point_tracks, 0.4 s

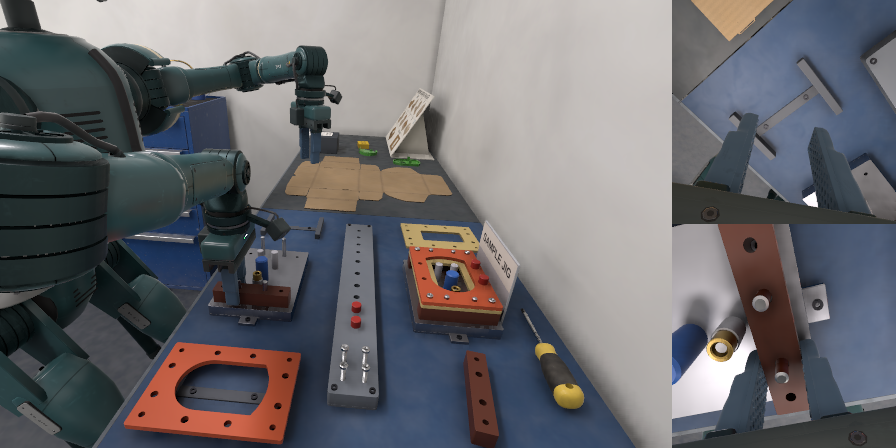R -167 113 592, -3 90 44, -7 43 -90, 26. L -64 -165 856, -4 90 43, 55 38 -74, 40. Base. Camera 1202, 4 -90 -43
0: (228.3, 226.1, 0.540)
1: (239.5, 282.2, 0.612)
2: (230.6, 298.6, 0.571)
10: (309.2, 103.2, 0.805)
11: (315.0, 158.0, 0.834)
12: (302.8, 152.2, 0.878)
base: (0.000, 0.000, 0.000)

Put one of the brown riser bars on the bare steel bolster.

0: (228.4, 227.9, 0.541)
1: (240.6, 282.0, 0.618)
2: (229.8, 302.1, 0.568)
10: (309.3, 103.3, 0.805)
11: (315.1, 158.1, 0.834)
12: (302.9, 152.2, 0.878)
